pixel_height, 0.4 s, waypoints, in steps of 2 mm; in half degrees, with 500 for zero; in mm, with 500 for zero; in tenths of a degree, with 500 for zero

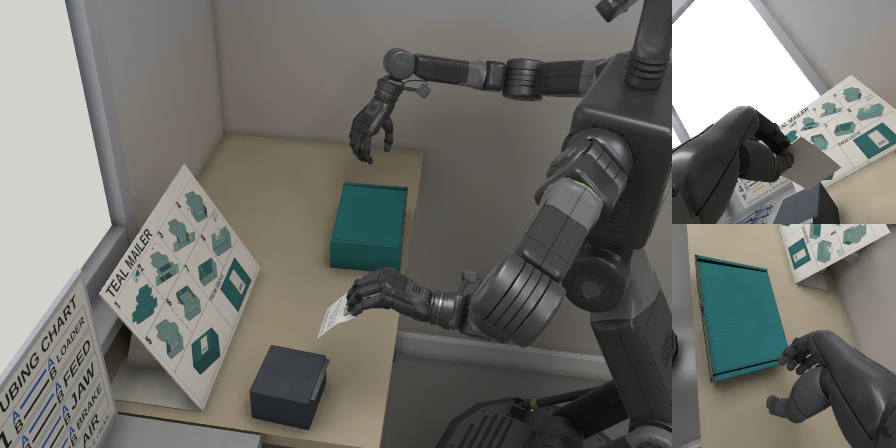R 109 928 1582, 13 99 10, -77 17 -62, 45, tips 15 17 124, 22 77 125, 4 77 125, -12 77 122, -27 79 109. L 44 888 998, -80 57 21, 55 82 -14, 0, tips 15 -43 123, 21 -54 125, 5 -53 126, -12 -51 121, -27 -51 109. Base. Camera 1901, 0 59 81, 100 -1 0

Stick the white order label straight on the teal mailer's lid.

R370152485501493500501t500500500i499500500m500499500r500500500 L365261505500497501500t501489496i500508497m500505497r500500500l500500500 B500500500
